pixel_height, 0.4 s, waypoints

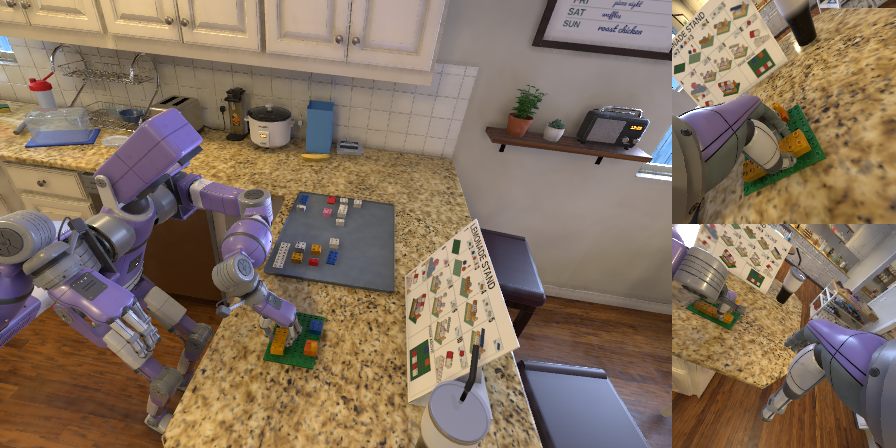R -336 537 383, 0 100 0, 96 0 -28, 96, tips 15 -12 123, 21 106 124, 4 106 125, -13 107 122. L -84 747 530, 1 100 -1, -99 1 10, 25, tips 16 -26 124, 24 -66 125, 6 -67 125, -10 -43 56. Base. Camera 782, 5 58 81, 100 -8 0

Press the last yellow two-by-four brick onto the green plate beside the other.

R124329245 L280339029500500500485t505463484i498521492m499517493r500500500 B500500500
